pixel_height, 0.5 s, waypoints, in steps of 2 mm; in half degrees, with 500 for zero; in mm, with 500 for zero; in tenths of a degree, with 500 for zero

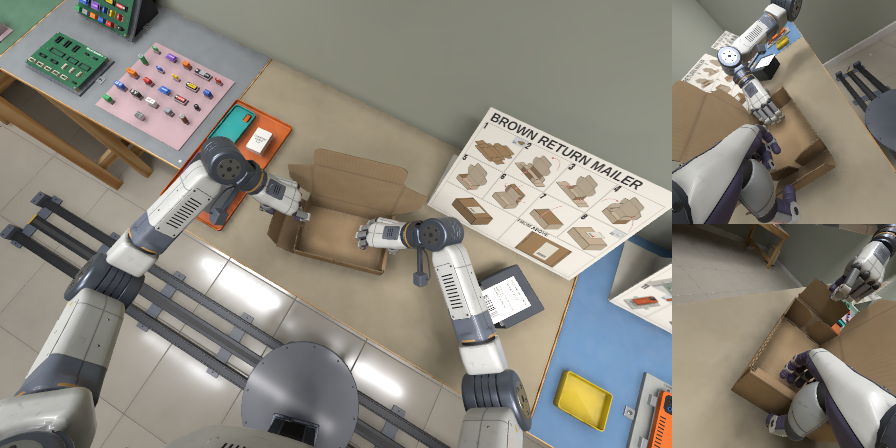R 125 829 199, -2 100 1, -97 -2 25, 53, tips 15 13 124, 21 80 125, 5 81 125, -12 81 121, -27 83 109. L -107 730 255, -4 100 1, -97 -5 24, 30, tips 16 -16 107, 16 -78 107, 6 -44 74, -10 -40 66, -22 -39 59. Base. Camera 1645, 2 95 31, 100 -2 0

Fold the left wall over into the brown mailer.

R376248404498500498485t501504500i500499500m499500501r500500500l500500500 L305216469502499510499t500500499i500500500m500500500r500500501l500500500 B500500500
